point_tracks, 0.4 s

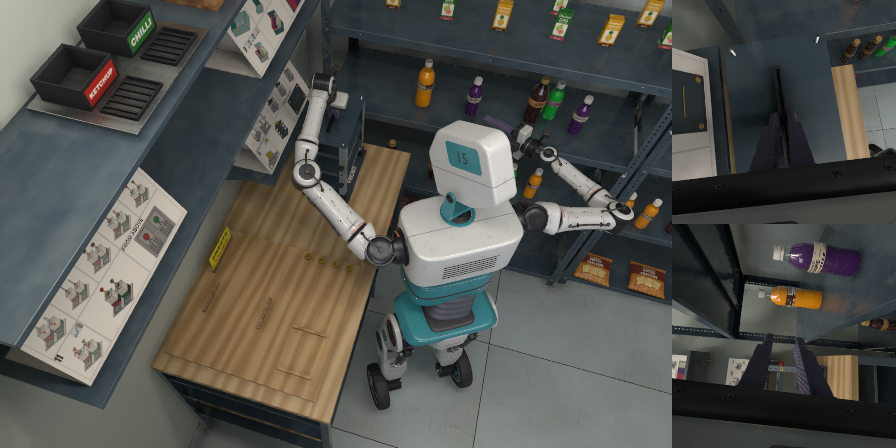R 555 -372 1989, -70 -54 46, 5 61 79, 32. L -7 -390 1922, 13 17 98, 96 24 -17, 11. Base. Camera 1727, -1 -55 -83
0: (513.6, 137.3, 1.934)
1: (486.9, 116.7, 1.969)
2: (484.5, 127.4, 2.010)
10: (328.3, 100.2, 1.804)
11: (337.2, 114.3, 1.919)
12: (328.8, 112.4, 1.924)
base: (0.000, 0.000, 0.000)

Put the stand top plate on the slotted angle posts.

0: (513.6, 137.4, 1.933)
1: (486.9, 116.8, 1.968)
2: (484.5, 127.4, 2.009)
10: (328.2, 101.0, 1.807)
11: (339.8, 115.5, 1.920)
12: (326.3, 112.6, 1.929)
